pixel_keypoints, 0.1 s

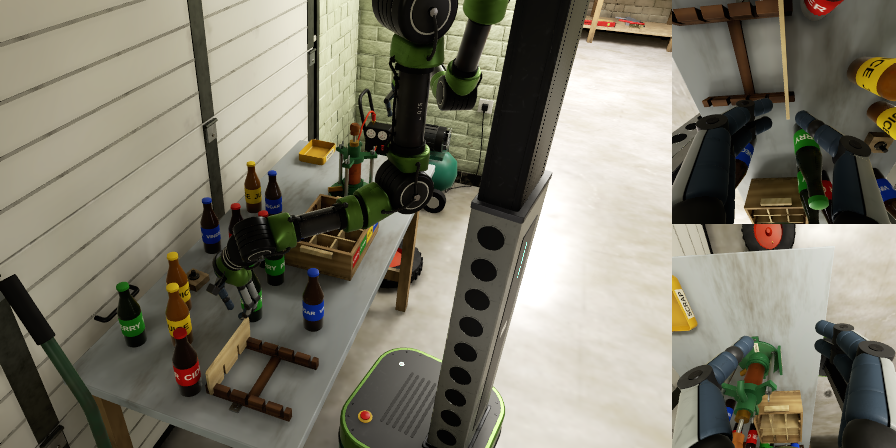R 242 -405 2020, -2 83 56, 95 19 -25, 68, tips 0 -43 145, 12 42 147, -12 42 147. L -229 194 1271, -1 82 57, -87 -29 41, 25, tips 0 21 145, 12 -21 146, -12 -20 147. Base. Camera 1040, 2 -83 -56

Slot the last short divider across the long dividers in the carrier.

R567288500550333501577338499t500500500i500500500m500500500 L387602492383656491402665493t500500500i500500500m500499500 B500500500
